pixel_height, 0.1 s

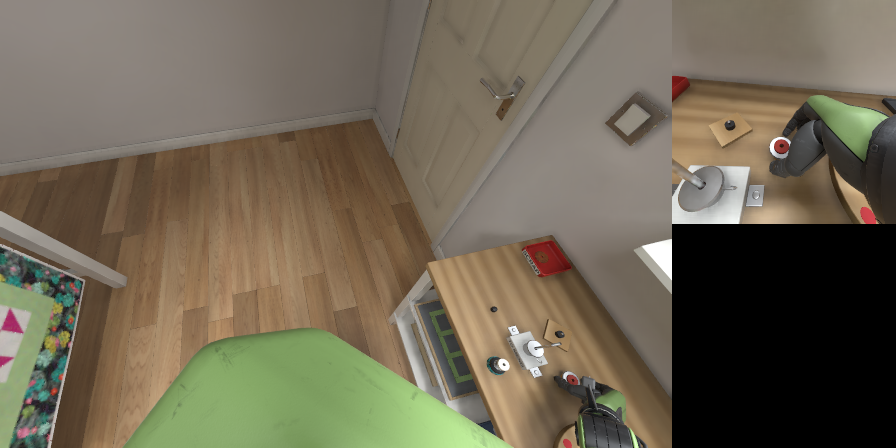R 571 757 11, 3 90 44, 100 0 -7, 30, tips 15 16 125, 15 78 126, 7 43 74, -10 40 66. Base. Camera 789, 0 86 51, 100 0 0

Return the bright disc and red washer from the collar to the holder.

R573381031500500500499t500503500i500497500m500500499r500500499 B500500500
